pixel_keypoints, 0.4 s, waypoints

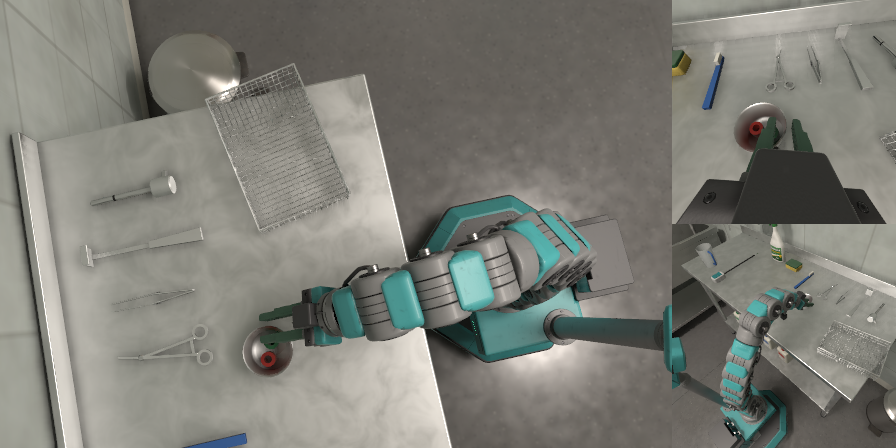R -106 163 960, -73 25 64, -8 -96 28, 23. Camera 1924, -1 -14 -99

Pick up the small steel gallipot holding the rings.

R485635507432663509431644503
